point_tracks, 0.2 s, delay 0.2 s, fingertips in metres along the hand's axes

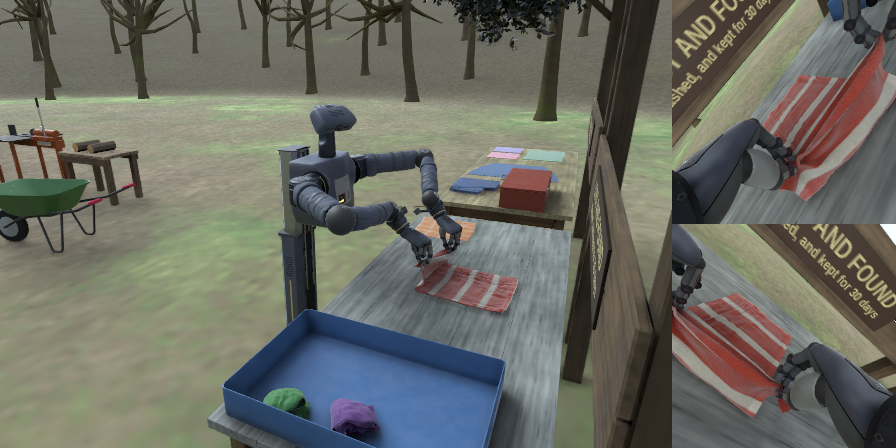R 317 136 1631, 13 95 28, 87 2 -49, 1, tips 12 40 125, 24 57 124, 8 56 128, -10 43 56, -22 42 51. L 463 102 1807, 12 95 28, -57 -16 81, 0, tips 19 -35 125, 25 -50 126, 6 -49 125, -10 -43 56, -22 -42 51. Base. Camera 1616, -2 -94 -34
0: (418.7, 229.1, 1.598)
1: (418.4, 259.9, 1.636)
2: (424.1, 260.3, 1.626)
3 thumb: (0.012, 0.040, 0.125)
4 index: (0.024, 0.057, 0.124)
5 middle: (0.008, 0.056, 0.128)
6 ring: (-0.010, 0.043, 0.056)
7 little: (-0.022, 0.042, 0.051)
10: (447.4, 220.0, 1.774)
11: (447.0, 247.6, 1.815)
12: (450.8, 248.7, 1.799)
13 thumb: (0.019, -0.035, 0.125)
14 index: (0.025, -0.050, 0.126)
15 middle: (0.006, -0.049, 0.125)
16 ring: (-0.010, -0.043, 0.056)
17 little: (-0.022, -0.042, 0.051)
base: (0.000, 0.000, 0.000)

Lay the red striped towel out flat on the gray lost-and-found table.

0: (405.8, 245.2, 1.641)
1: (403.3, 274.3, 1.684)
2: (408.3, 275.1, 1.675)
3 thumb: (0.020, 0.080, 0.102)
4 index: (0.021, 0.045, 0.118)
5 middle: (0.004, 0.030, 0.113)
7 little: (-0.021, 0.041, 0.051)
10: (437.8, 231.2, 1.809)
11: (435.3, 257.4, 1.857)
12: (438.6, 259.0, 1.840)
13 thumb: (0.021, -0.077, 0.103)
14 index: (0.017, -0.028, 0.114)
15 middle: (0.004, -0.033, 0.114)
17 little: (-0.021, -0.042, 0.051)
